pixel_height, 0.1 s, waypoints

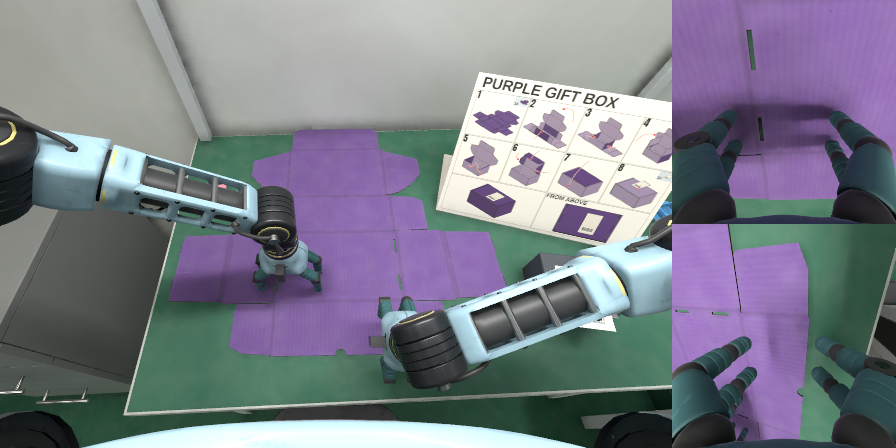R 101 591 146, 0 96 29, 2 29 -96, 63, tips 19 -40 127, 19 39 125, -19 38 125, -19 -38 126. L -92 618 269, 0 100 0, 100 0 -2, 95, tips 19 55 131, 19 -56 131, -19 -56 131, -19 56 132. Base. Head 0 57. Camera 642, 0 84 54, 100 0 0

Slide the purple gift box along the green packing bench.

R416288061492500500509t500497505i500506506m500506506r500494506 L260251047501500500477t500490500i500513500m500513500r500488500 B501500500 E500499
